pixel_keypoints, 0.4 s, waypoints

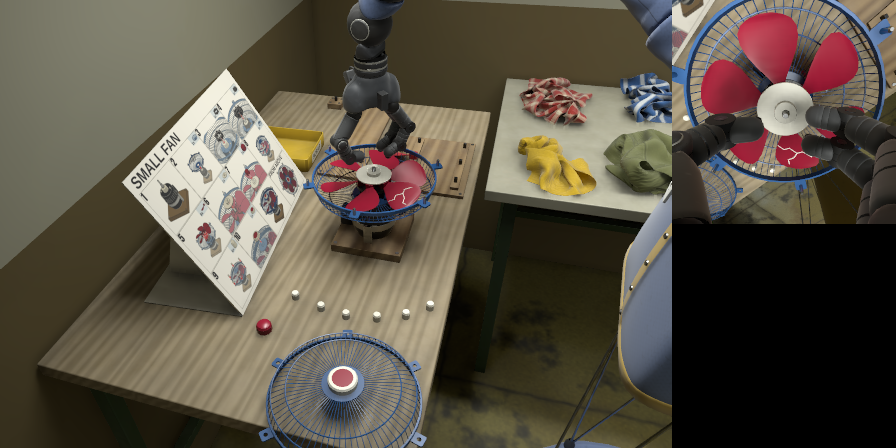R 72 -134 1109, 6 78 62, 89 -33 32, 36, tips 0 -30 158, 15 29 161, -15 28 160. Base. Camera 782, -4 -78 -62

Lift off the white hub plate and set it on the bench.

R534343523522430521548416522t500499500i500500500m500500500 B500500500
